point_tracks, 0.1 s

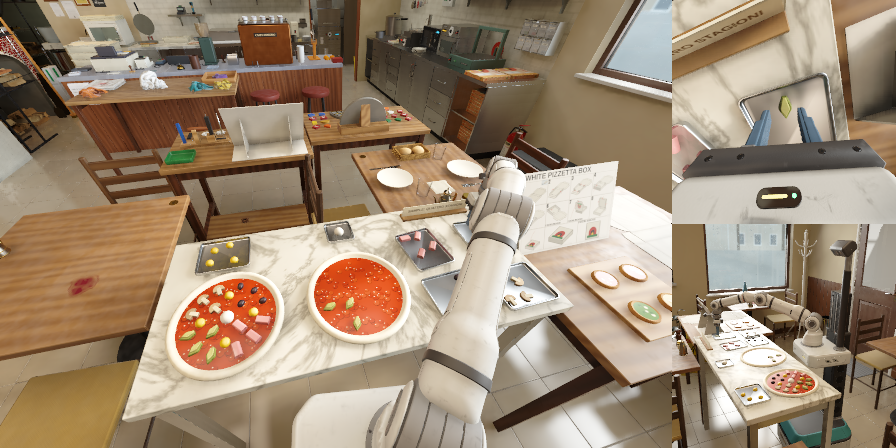R 517 -7 949, 1 74 67, 100 2 -3, 38. Base. Camera 1535, 0 -74 -67
0: (487.2, 194.8, 0.869)
1: (466.6, 221.0, 0.950)
2: (482.5, 221.2, 0.948)
base: (0.000, 0.000, 0.000)

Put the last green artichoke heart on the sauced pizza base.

0: (486.5, 195.9, 0.873)
1: (466.1, 221.9, 0.955)
2: (481.9, 222.2, 0.953)
